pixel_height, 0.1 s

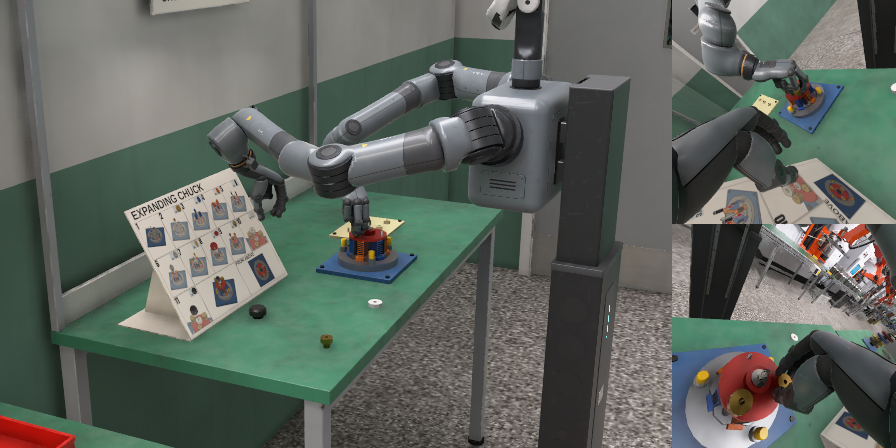R 54 703 2164, 0 100 0, 28 0 -96, 16, tips 15 29 123, 25 60 124, 6 63 124, -14 43 56. L -161 639 2082, 0 100 1, -74 0 -68, 29, tips 17 -24 124, 26 -69 125, 6 -69 125, -13 -40 66. Base. Camera 813, 0 31 95, 100 0 0

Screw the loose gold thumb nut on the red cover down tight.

R356227110500521500484t508527490i499489496m500486494r500500500 L268212174500500500499t500500500i500500500m500500500r500500500 B500500500
